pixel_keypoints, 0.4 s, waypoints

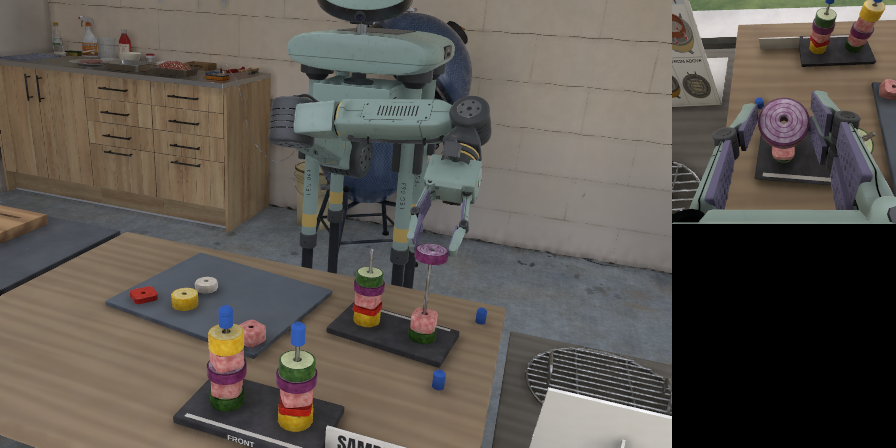R 153 25 927, -34 83 -45, -92 -18 35, 51. Base. Camera 526, 5 -93 -35

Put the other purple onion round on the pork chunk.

R611472517614570519574557517 B500500500
